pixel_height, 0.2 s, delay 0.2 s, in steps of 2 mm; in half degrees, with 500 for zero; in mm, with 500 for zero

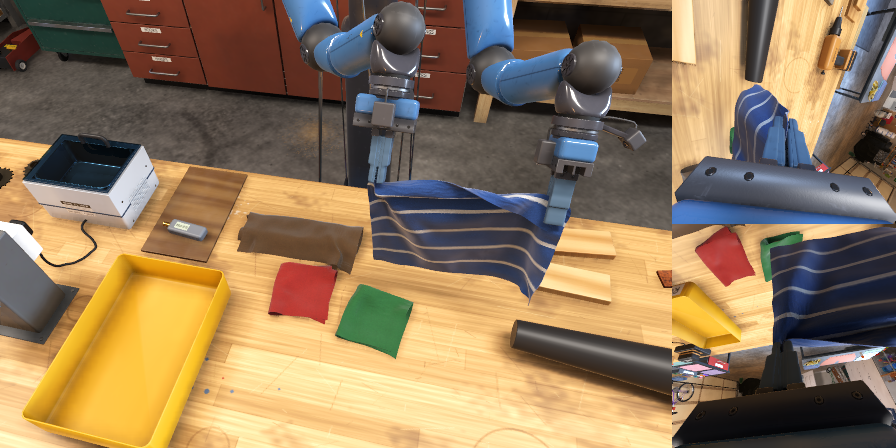R 44 558 547, -16 79 -59, 97 0 -26, 2. L 318 593 479, -15 81 -57, -20 -59 -79, 7. Camera 1799, -3 78 62, 100 4 0

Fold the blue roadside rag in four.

R375173620500500500498 L551215604500500500499
